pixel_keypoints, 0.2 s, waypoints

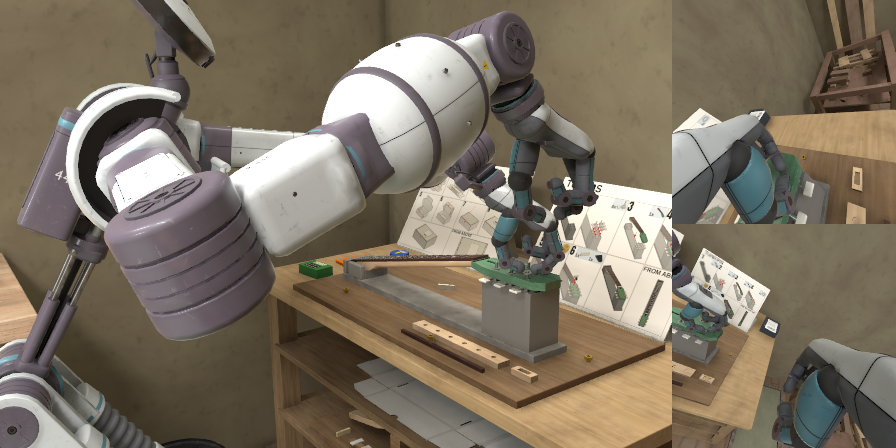R 289 -3 930, 3 97 22, 94 -11 33, 6, tips 24 39 134, 26 77 135, 9 54 93. L 356 91 1282, 4 97 23, -97 -2 26, 0, tips 24 -42 134, 27 -72 135, 9 -55 84. Base. Camera 566, -4 -97 -23

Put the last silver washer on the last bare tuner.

R716362500t500500500i500500500m500500500 L691482501685576500693576501t500497499i500503499m500500500 B500500500
